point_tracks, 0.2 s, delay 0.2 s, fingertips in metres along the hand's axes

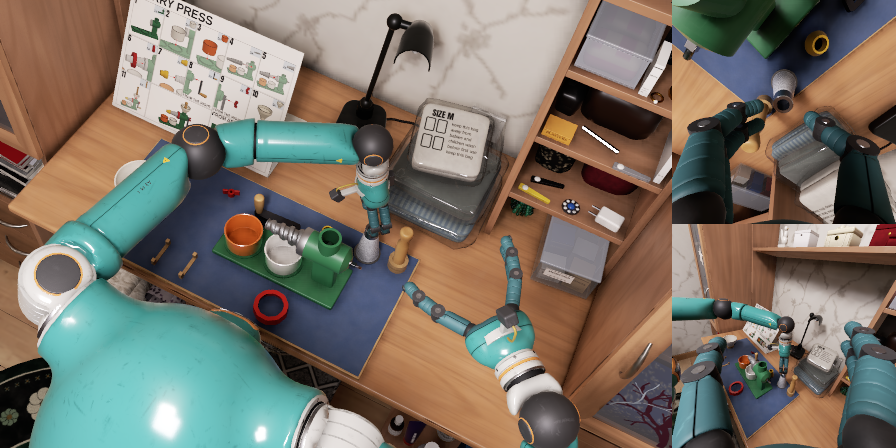R 173 64 1080, -38 -76 53, 92 -39 10, 126, tips 0 -75 146, 12 74 147, -12 74 147. L 71 -15 1549, 3 52 86, -30 -81 50, 44, tips 0 31 146, 12 -30 147, -12 -30 146. Base. Camera 1442, 8 -54 -84
0: (502.5, 342.2, 1.016)
1: (412.2, 290.3, 1.073)
2: (507.1, 248.9, 1.087)
3 thumb: (0.000, -0.075, 0.146)
4 index: (0.012, 0.074, 0.147)
5 middle: (-0.012, 0.074, 0.147)
10: (371.2, 181.3, 1.446)
11: (365.6, 202.5, 1.565)
12: (376.0, 228.3, 1.533)
13 thumb: (0.000, 0.031, 0.146)
14 index: (0.012, -0.030, 0.147)
15 middle: (-0.012, -0.030, 0.146)
base: (0.000, 0.000, 0.000)

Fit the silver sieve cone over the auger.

0: (502.1, 341.9, 1.016)
1: (411.9, 290.0, 1.073)
2: (506.8, 248.6, 1.087)
10: (372.5, 183.3, 1.446)
11: (366.4, 203.9, 1.565)
12: (377.0, 229.6, 1.534)
15 middle: (-0.012, -0.029, 0.146)
